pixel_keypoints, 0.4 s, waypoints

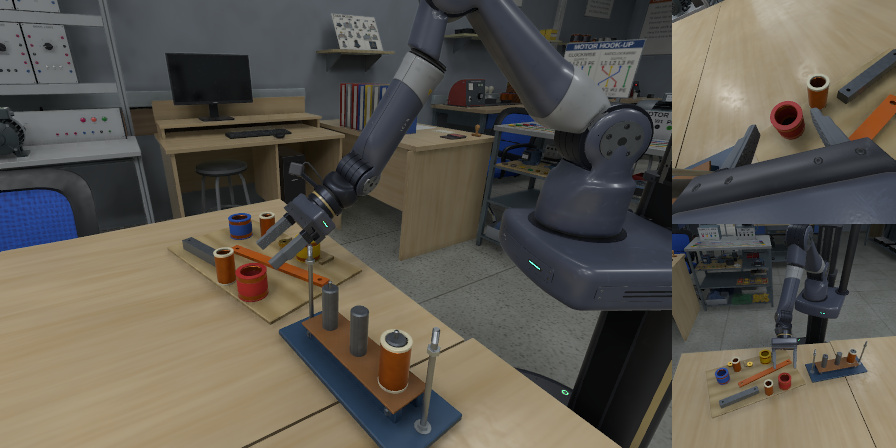R -123 51 669, -74 66 -11, -44 -35 83, 75. Base. Camera 1160, 1 -92 -39

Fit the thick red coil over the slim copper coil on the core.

R465505500 B500500500
